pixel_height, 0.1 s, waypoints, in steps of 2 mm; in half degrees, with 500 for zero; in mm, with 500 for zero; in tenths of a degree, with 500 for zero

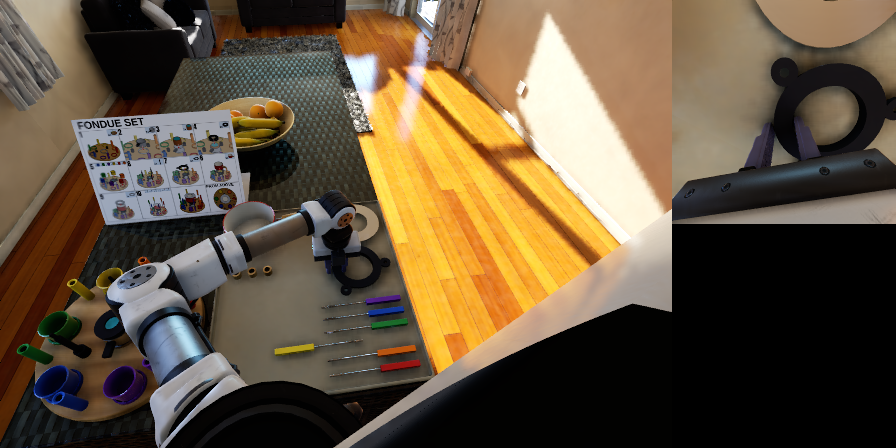R 0 686 440, 0 100 0, 99 0 14, 29. Base. Camera 1434, 0 76 65, 100 0 0

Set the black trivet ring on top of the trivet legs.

R335267374500501499481 B500500500
